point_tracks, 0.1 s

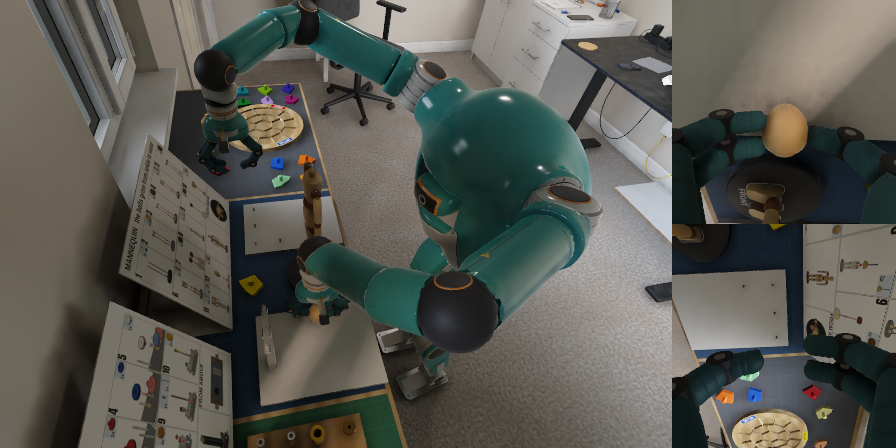R -233 -126 880, -5 65 76, -98 11 -16, 30, tips 0 -24 130, 12 22 131, -12 23 131. L -43 202 881, -4 62 79, -99 11 -13, 30, tips 0 26 130, 12 -21 131, -12 -21 131. Base. Camera 822, 4 -68 -73
0: (224.3, 122.9, 0.789)
1: (244.0, 166.7, 0.884)
2: (221.7, 168.5, 0.876)
3: (0.000, -0.024, 0.130)
4: (0.012, 0.022, 0.131)
5: (-0.012, 0.023, 0.131)
10: (316.3, 285.7, 0.787)
11: (305.3, 313.0, 0.878)
12: (327.2, 310.0, 0.884)
13: (0.000, 0.026, 0.130)
14: (0.012, -0.021, 0.131)
15: (-0.012, -0.021, 0.131)
base: (0.000, 0.000, 0.000)

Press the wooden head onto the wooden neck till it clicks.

0: (224.2, 123.0, 0.789)
1: (244.0, 166.7, 0.884)
2: (221.6, 168.6, 0.876)
4: (0.012, 0.023, 0.131)
10: (316.3, 285.8, 0.787)
11: (308.9, 312.6, 0.879)
12: (323.5, 310.5, 0.883)
13: (0.000, 0.010, 0.121)
14: (0.012, -0.010, 0.125)
15: (-0.012, -0.010, 0.125)
